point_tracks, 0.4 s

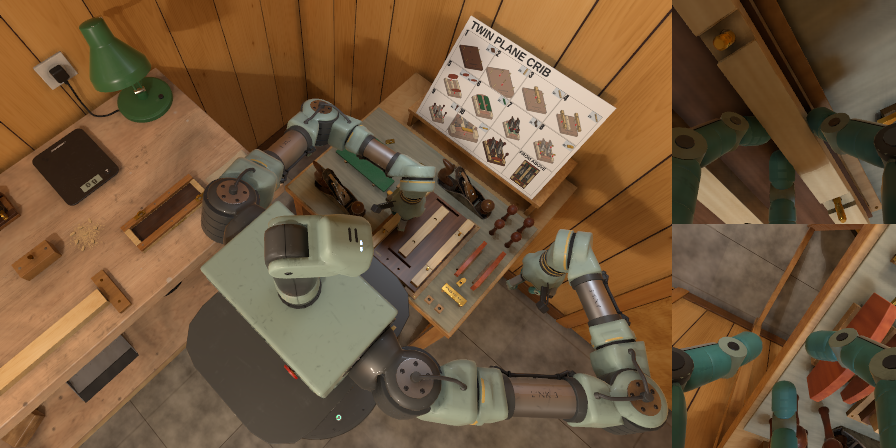R 469 145 1065, 0 39 92, -71 -65 27, 34, tips 0 -25 147, 22 12 147, -22 13 146. L 189 -19 1216, -1 37 93, -72 -65 25, 24, tips 0 25 147, 14 -10 145, -14 -10 144. Base. Camera 1153, 0 -39 -92
0: (545.3, 267.1, 0.954)
1: (532.5, 288.8, 1.057)
2: (514.3, 273.9, 1.072)
3: (0.000, -0.025, 0.147)
4: (0.022, 0.012, 0.147)
5: (-0.022, 0.013, 0.146)
10: (408.2, 198.5, 1.104)
11: (395.5, 211.4, 1.221)
12: (407.1, 221.3, 1.210)
13: (0.000, 0.025, 0.147)
14: (0.014, -0.010, 0.145)
15: (-0.014, -0.010, 0.144)
base: (0.000, 0.000, 0.000)

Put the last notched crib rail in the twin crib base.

0: (527.5, 256.1, 0.975)
1: (516.7, 278.5, 1.078)
2: (499.1, 264.0, 1.093)
3: (0.000, -0.024, 0.147)
4: (0.022, 0.013, 0.147)
10: (408.1, 198.4, 1.105)
11: (395.2, 211.2, 1.222)
12: (407.1, 221.3, 1.210)
13: (0.000, 0.027, 0.147)
14: (0.015, -0.011, 0.145)
15: (-0.015, -0.011, 0.144)
